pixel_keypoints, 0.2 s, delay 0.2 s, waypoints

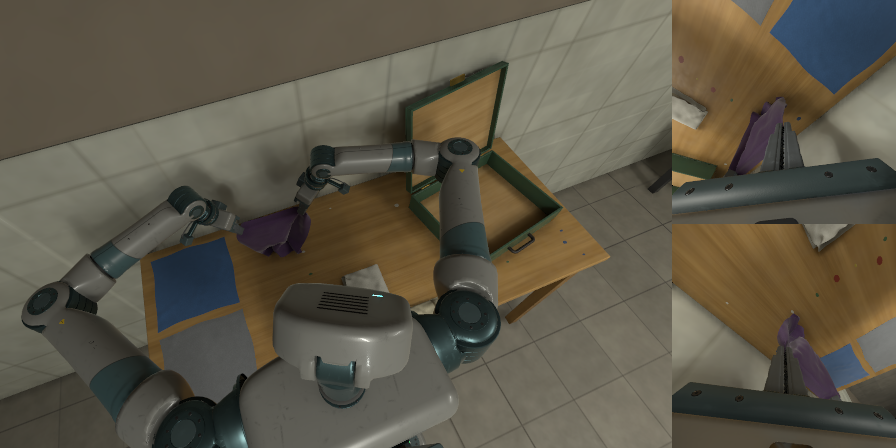R -109 -47 1152, -30 45 84, -44 72 -54, 3. L -308 19 1117, 23 27 94, -92 -25 30, 3. Base. Camera 1168, -4 -54 -84

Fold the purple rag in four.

R476450445466472451464485447 L373500439393508448400517444 B500499500
